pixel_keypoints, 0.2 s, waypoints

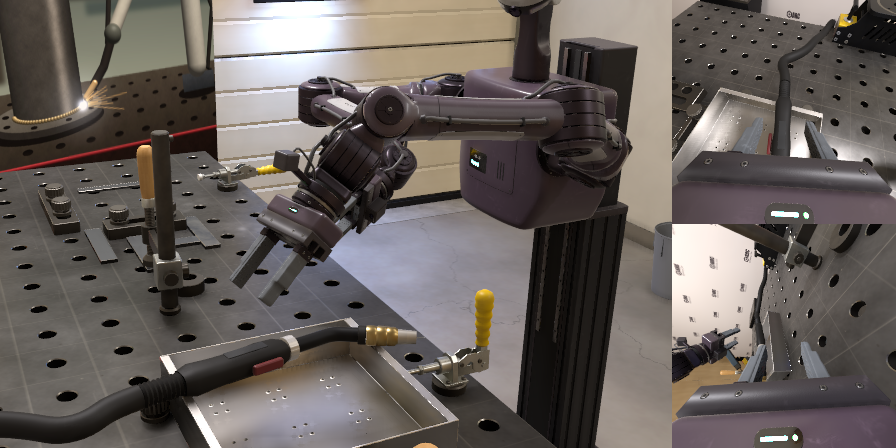R -13 12 1458, -58 56 -59, -11 67 74, 48. L -104 79 1099, -59 79 -18, -60 -27 75, 60. Camera 647, 1 -94 -35

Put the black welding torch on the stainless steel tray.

R531453500 L473479499
